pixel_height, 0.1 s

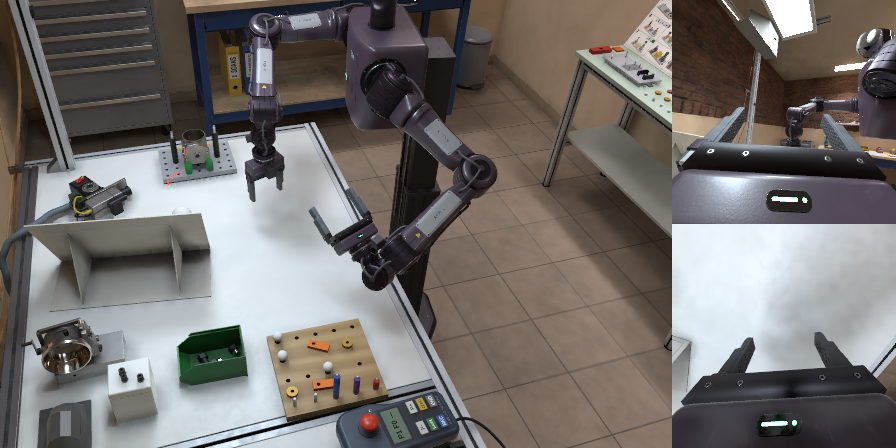R -176 1184 1519, 0 100 -1, 79 0 62, 87. L 22 963 1198, -55 -57 61, 74 0 67, 110. Base. Camera 1282, 2 65 76, 100 -3 0

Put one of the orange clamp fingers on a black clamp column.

R265191098500500500500 L332203318 B511532530
